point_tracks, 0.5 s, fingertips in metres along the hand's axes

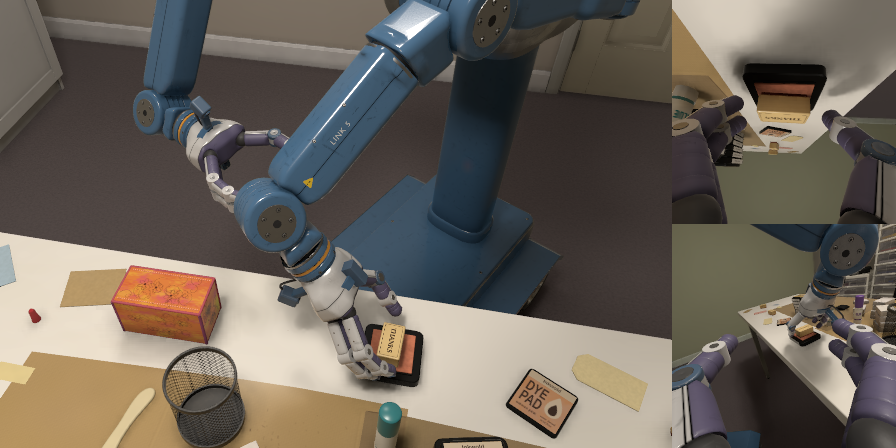R -92 -67 817, 76 47 -44, -64 63 -44, 97, tips 0 -57 146, 12 57 147, -12 56 147. L 64 145 753, 59 67 45, 25 -68 69, 80, tips 0 49 146, 12 -49 147, -12 -48 147. Camera 684, 1 -70 -72
0: (211.4, 140.6, 0.870)
1: (296.8, 151.4, 0.843)
2: (239.3, 200.9, 0.791)
3 thumb: (0.000, -0.057, 0.146)
4 index: (0.012, 0.057, 0.147)
5 middle: (-0.012, 0.056, 0.147)
10: (329.6, 277.6, 0.698)
11: (391.8, 305.5, 0.787)
12: (377.3, 368.9, 0.718)
13 thumb: (0.000, 0.049, 0.146)
14 index: (0.012, -0.049, 0.147)
15 middle: (-0.012, -0.048, 0.147)

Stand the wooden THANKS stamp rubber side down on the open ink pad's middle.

0: (211.7, 140.2, 0.871)
1: (297.0, 151.3, 0.843)
2: (239.4, 200.6, 0.792)
4 index: (0.012, 0.056, 0.147)
10: (341.1, 216.9, 0.646)
11: (406.5, 253.8, 0.735)
12: (392.5, 317.0, 0.666)
14 index: (0.012, -0.048, 0.147)
